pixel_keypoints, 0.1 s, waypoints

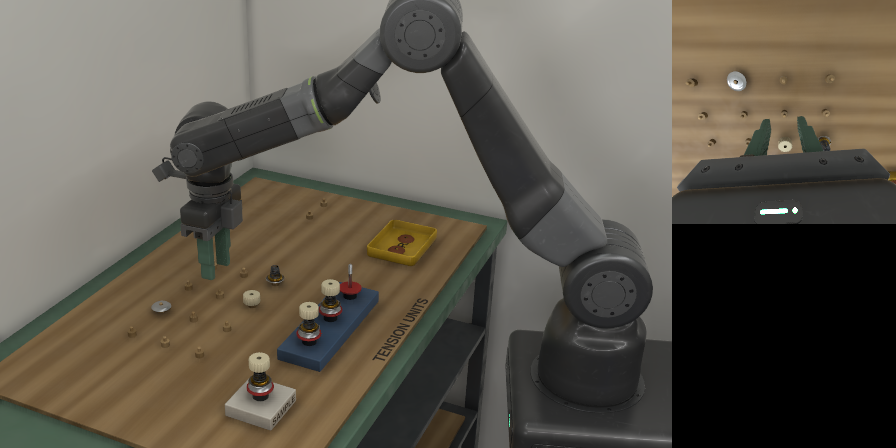R -190 64 1433, 0 89 46, 38 -42 82, 38. Camera 780, 0 -89 -46

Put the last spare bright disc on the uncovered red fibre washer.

R320484479318601478336575480
